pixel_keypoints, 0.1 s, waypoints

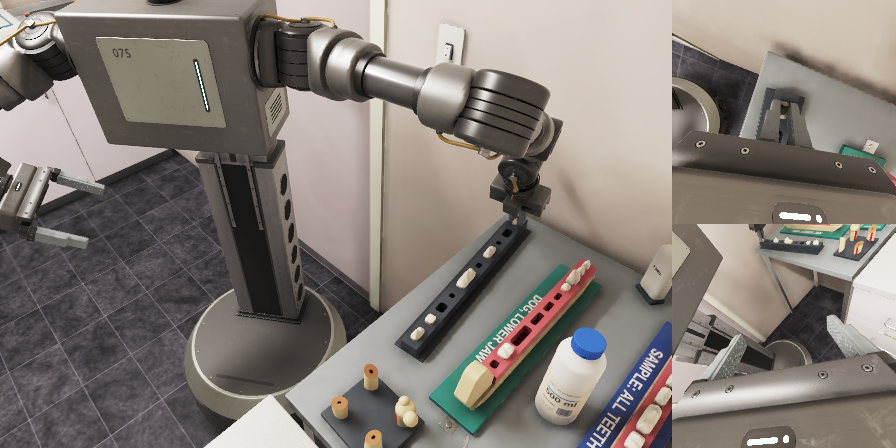R -425 -17 821, 86 26 43, 8 77 -64, 110. L 406 -14 1070, 26 51 82, 77 39 -50, 11. Base. Camera 764, -5 -75 -66

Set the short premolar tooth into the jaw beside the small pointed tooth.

R173454499 L684434488685484492676479487 B500500500
